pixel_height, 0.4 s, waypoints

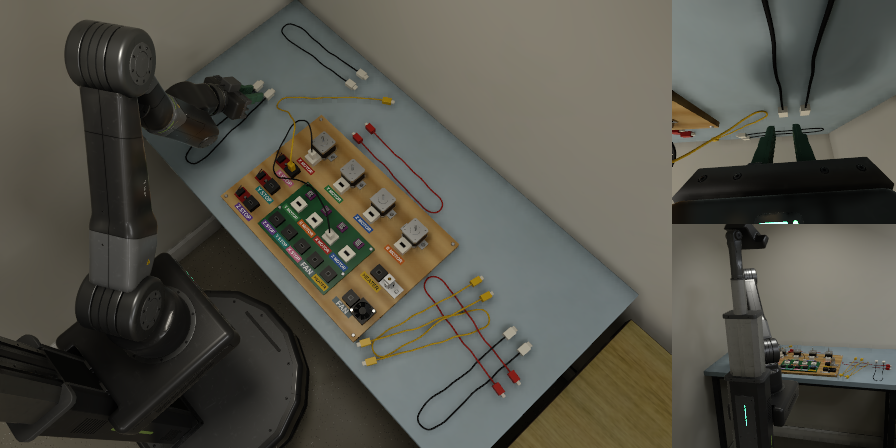R -284 1180 812, 50 67 55, -74 0 67, 24. Base. Camera 1237, -7 93 37, 100 7 0

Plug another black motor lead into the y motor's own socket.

R259090046500500500507 B500500500
